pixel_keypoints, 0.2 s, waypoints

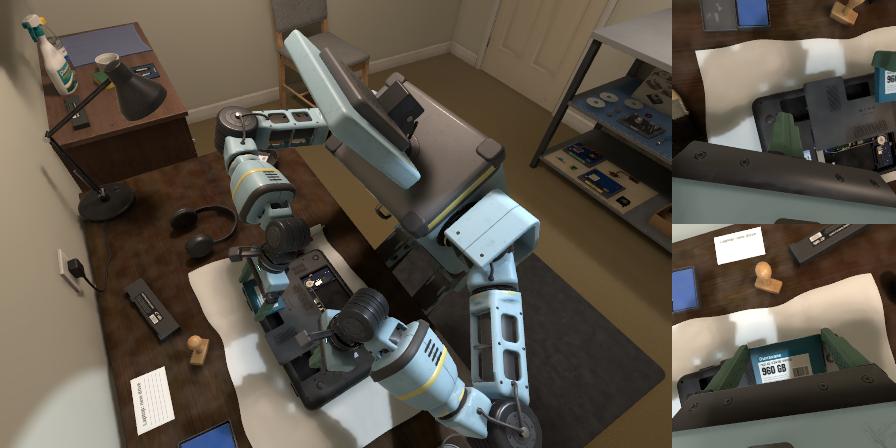R -196 169 901, -47 70 53, -45 -71 54, 99. L -42 285 803, -43 62 65, -12 -76 64, 0. Base. Camera 923, 2 -66 -75

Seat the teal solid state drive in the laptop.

R451572489439652492422593487 L504665501478696500479710500 B499500500
